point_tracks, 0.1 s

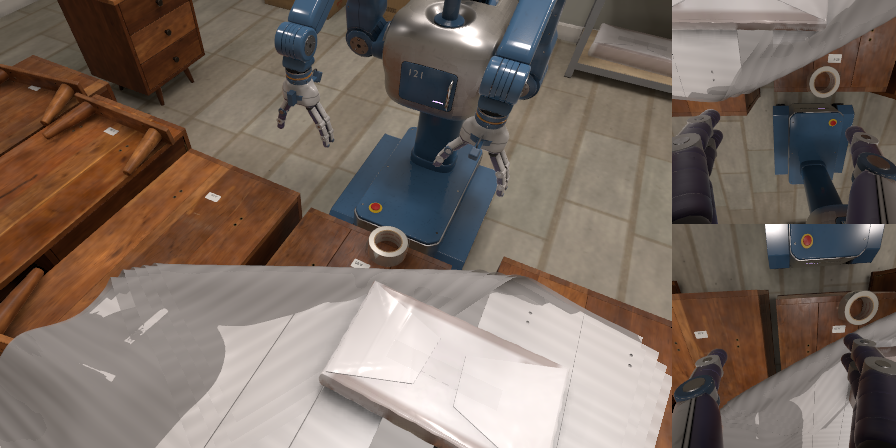R -81 -236 1136, 2 65 76, 88 35 -33, 124, tips 0 -71 147, 12 70 148, -12 70 148. L 292 -109 980, -3 62 79, -85 -42 30, 126, tips 0 75 145, 12 -74 147, -12 -74 147. Camera 1056, 0 -64 -77
0: (299.4, 87.9, 1.046)
1: (279.3, 121.7, 1.160)
2: (327.9, 138.1, 1.113)
3: (0.000, -0.071, 0.147)
4: (0.012, 0.070, 0.148)
5: (-0.012, 0.070, 0.148)
10: (484.8, 129.9, 0.886)
11: (438.0, 160.2, 1.002)
12: (501.4, 186.2, 0.958)
13: (0.000, 0.075, 0.145)
14: (0.012, -0.074, 0.147)
15: (-0.012, -0.074, 0.147)

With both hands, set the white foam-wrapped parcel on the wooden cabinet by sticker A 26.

0: (300.3, 93.3, 1.041)
1: (283.0, 129.1, 1.155)
2: (330.0, 143.3, 1.101)
3: (0.000, -0.071, 0.146)
4: (0.012, 0.070, 0.147)
5: (-0.012, 0.070, 0.147)
10: (482.7, 135.9, 0.878)
11: (433.9, 160.8, 0.996)
12: (492.9, 194.8, 0.952)
